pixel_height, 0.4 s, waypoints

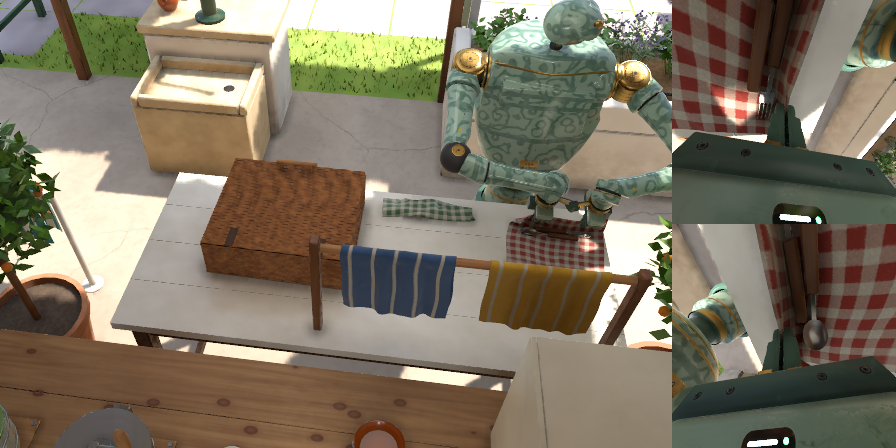R 635 1429 1362, 6 95 31, -14 31 -94, 2. L 781 1431 1337, 3 95 31, 13 -31 94, 2. Base. Camera 1474, 0 73 68, 100 0 0

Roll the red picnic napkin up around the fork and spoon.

R536220045516500498502 L584225043516500498502 B500500500
